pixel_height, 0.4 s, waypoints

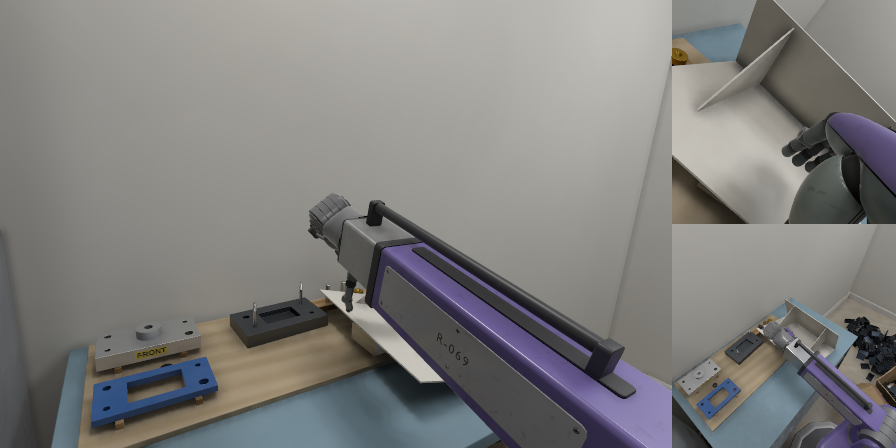R 82 341 747, 0 100 1, 84 0 54, 79, tips 15 1 122, 21 95 121, 4 95 123, -12 96 119, -28 94 102. Base. Camera 473, 1 23 97, 100 -4 0

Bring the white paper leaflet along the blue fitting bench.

R366300134500500500501t500500500i500500500m500500500r500500500l500500500 B500500500
